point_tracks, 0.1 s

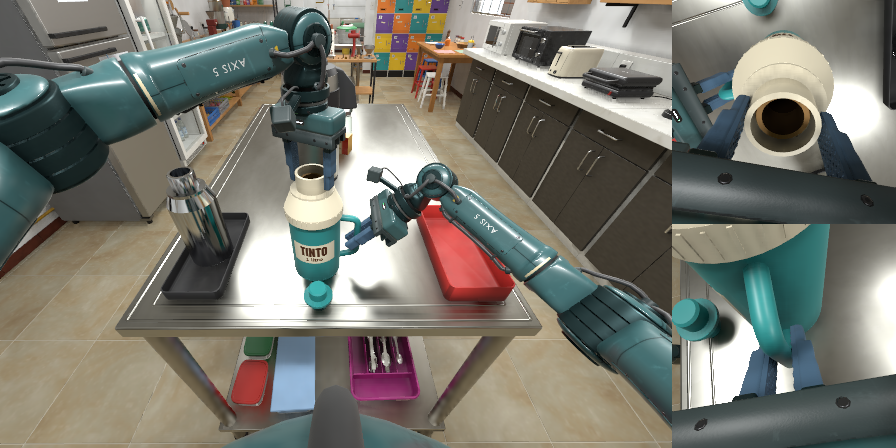R 34 35 587, -71 53 46, 2 -64 76, 14. L -44 -84 489, 0 76 65, -88 -31 36, 61. Base. Head 0 40. Camera 1382, 0 -76 -65
0: (396.3, 208.6, 0.531)
1: (350.9, 244.8, 0.574)
2: (350.6, 234.0, 0.600)
10: (305.9, 106.9, 0.411)
11: (291.9, 170.9, 0.503)
12: (330.3, 181.9, 0.474)
base: (0.000, 0.000, 0.000)
head: (0.000, 0.701)

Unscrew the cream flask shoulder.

0: (396.3, 208.6, 0.531)
1: (350.9, 243.5, 0.577)
2: (350.6, 235.0, 0.598)
10: (305.8, 107.2, 0.411)
11: (295.0, 172.0, 0.501)
12: (326.9, 181.1, 0.477)
head: (-0.001, 0.699)
